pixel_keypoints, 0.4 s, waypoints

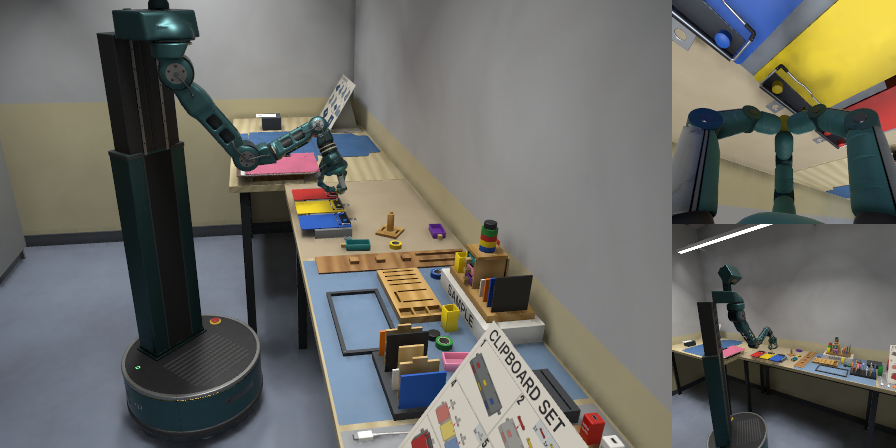R 6 -117 1947, 14 78 61, -48 -48 73, 8, tips 0 -12 136, 11 6 136, -10 6 136. Base. Camera 1569, 1 -92 -40

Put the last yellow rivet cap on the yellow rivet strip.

R493418526499460527498456523t500504497i494497495m505497497 B500500500
